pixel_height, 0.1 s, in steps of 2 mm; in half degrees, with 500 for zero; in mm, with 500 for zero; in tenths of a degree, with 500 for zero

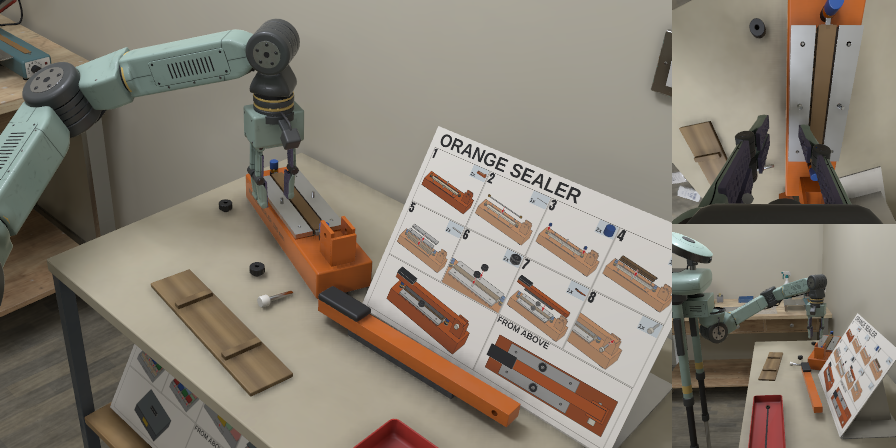R -78 679 1176, 0 100 0, 91 0 41, 38. Base. Camera 1630, 2 53 85, 100 -3 0

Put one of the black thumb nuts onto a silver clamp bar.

R265209468500500500501 B500500500
